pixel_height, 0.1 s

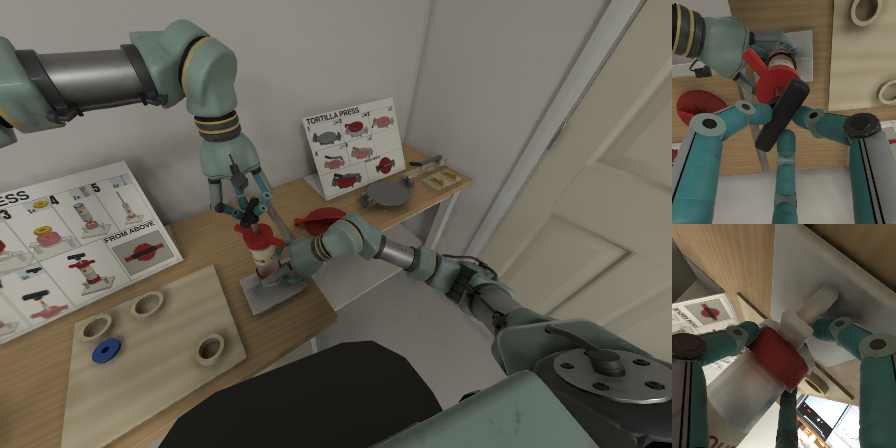R -156 521 367, -79 61 4, 25 38 -89, 61, tips 0 -33 146, 31 18 147, -37 28 148. L -174 307 362, 0 100 -1, -54 -1 -84, 19, tips 0 17 144, 18 -10 145, -14 -5 144. Base. Camera 574, 0 69 72, 100 0 0

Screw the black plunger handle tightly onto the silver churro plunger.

R274270052500500500485t500515495i499501500m518484496 L247210261500538500481t500488494i480511488m516506492 B500500500
